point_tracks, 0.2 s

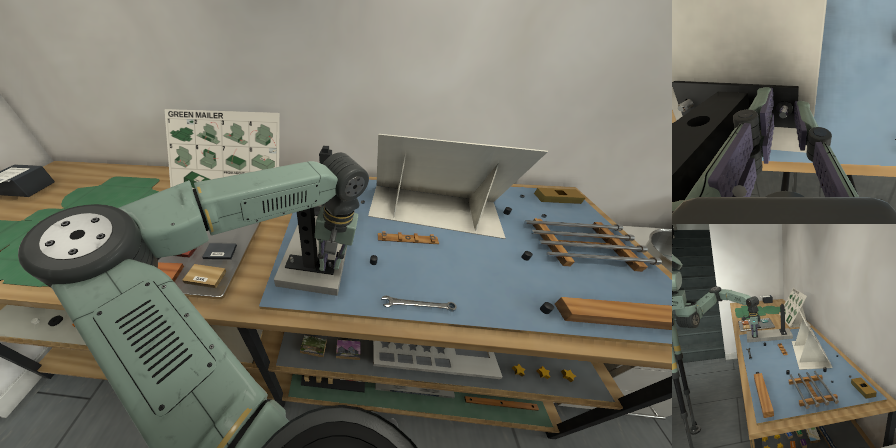R -13 92 636, -12 73 67, 98 20 -5, 20. Base. Camera 556, 0 -75 -66
0: (335.4, 225.0, 0.556)
1: (321.9, 258.4, 0.637)
2: (337.5, 261.8, 0.635)
base: (0.000, 0.000, 0.000)

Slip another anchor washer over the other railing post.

0: (336.4, 221.2, 0.550)
1: (322.6, 255.4, 0.631)
2: (338.3, 258.8, 0.629)
